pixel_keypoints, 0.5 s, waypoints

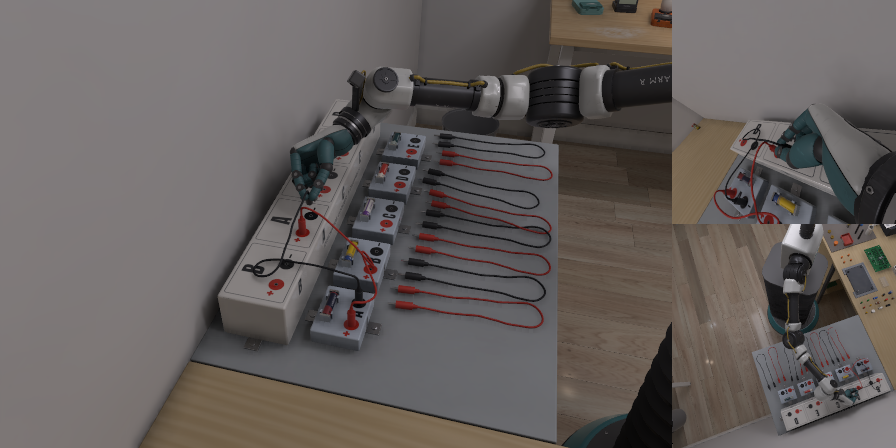R -46 -52 1052, -6 91 -41, -99 1 17, 0, tips 14 40 124, 17 54 126, 6 45 63, -10 43 56, -22 42 51. Base. Camera 1576, -2 -78 -63

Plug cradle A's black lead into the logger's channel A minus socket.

R480376512478456497466457499t501510497i502492497m500500502r500500501l500500500 B500500500
